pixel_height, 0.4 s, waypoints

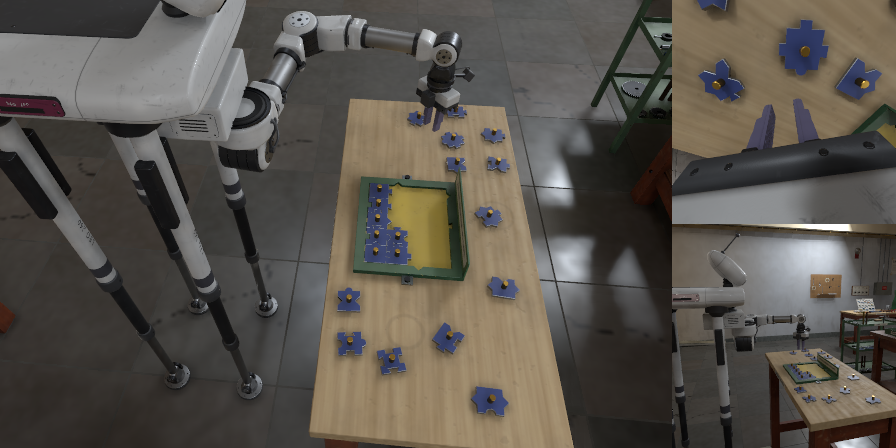R 262 850 1033, 0 100 -1, 58 0 -81, 26. Base. Camera 916, 0 78 62, 100 0 0

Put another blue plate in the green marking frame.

R456098058501506500500 B500500500
